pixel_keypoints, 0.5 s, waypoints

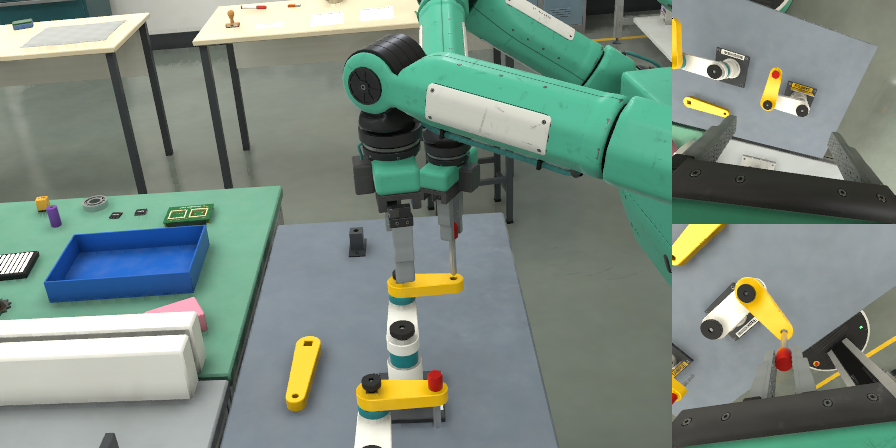R 180 8 1305, 10 88 47, 55 -44 71, 18. L 74 24 977, 10 88 47, 5 47 -88, 110. Base. Camera 888, -10 -88 -47

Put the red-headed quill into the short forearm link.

R611413505611521510616513500 L554389500568572500556491500 B500500500
